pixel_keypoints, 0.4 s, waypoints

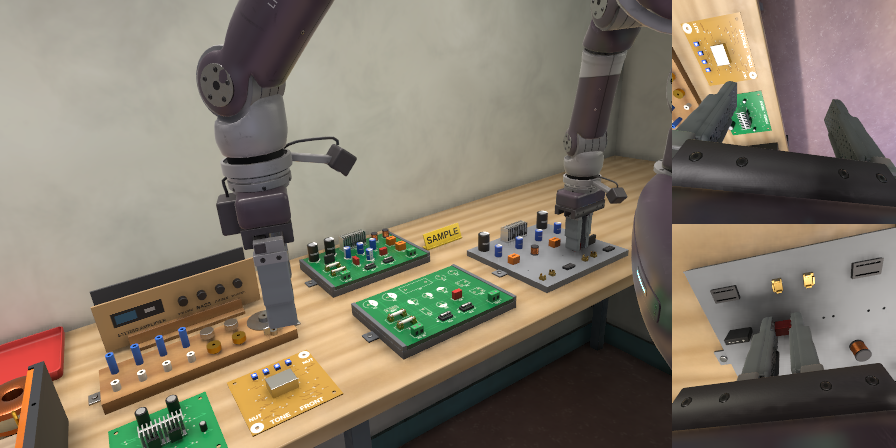R 523 40 1014, 11 93 36, -87 26 -41, 17. L -62 73 515, 12 92 36, 15 34 -93, 94. Base. Camera 482, -11 -93 -36

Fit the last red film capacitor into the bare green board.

R742438495742516492735520499 L425442500445638499442564499 B500500500
